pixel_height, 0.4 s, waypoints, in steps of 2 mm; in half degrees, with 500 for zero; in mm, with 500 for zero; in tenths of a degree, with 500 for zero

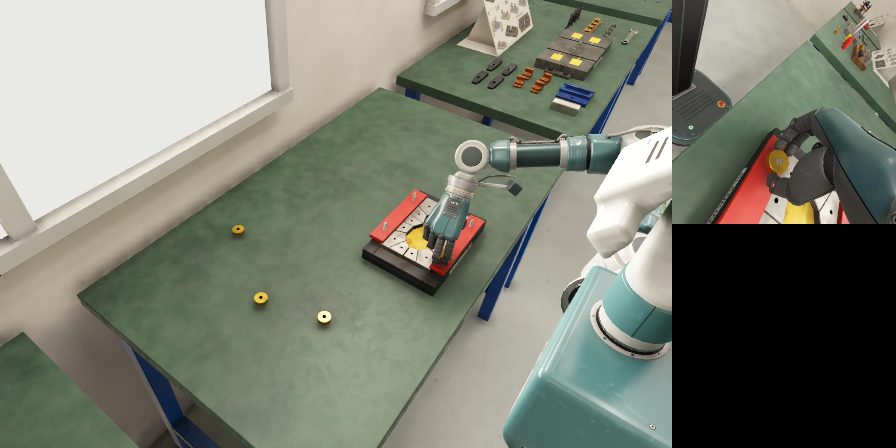R 265 781 728, -1 100 0, -49 0 -87, 30, tips 15 24 124, 24 69 125, 6 69 125, -10 41 66, -22 39 59. Base. Camera 1696, 2 69 72, 100 -2 0

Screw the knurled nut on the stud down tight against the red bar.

R444253457500492499493t499500500i500494500m500492500r500500500l501500499 B500500500
